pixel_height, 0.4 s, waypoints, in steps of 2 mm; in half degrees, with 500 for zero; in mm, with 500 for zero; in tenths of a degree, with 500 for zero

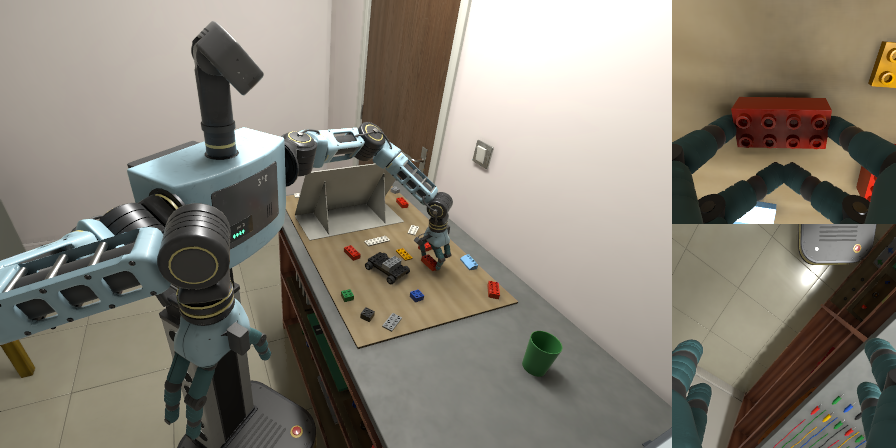R -133 449 313, 0 100 0, 51 0 86, 112, tips 19 -66 131, 19 66 131, -19 66 131, -19 -66 131. L 379 787 1048, 12 99 6, -46 0 89, 57, tips 19 35 130, 19 -38 131, -19 -5 125, -19 5 125. Base. Camera 1702, 2 53 85, 100 -4 0

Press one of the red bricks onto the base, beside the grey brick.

R220380627500500500500i500500500m500500500 L423255473500555499486t500469491i500547482m500517490r500483490 B500500500
